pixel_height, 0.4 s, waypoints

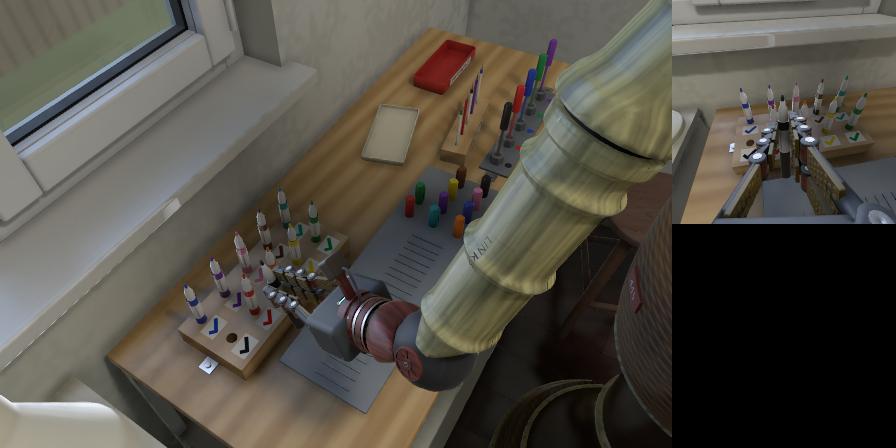R -112 620 422, -66 46 60, 67 -1 75, 14. Camera 755, -4 76 65, 100 6 0

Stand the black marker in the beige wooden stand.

R226305137532485539486
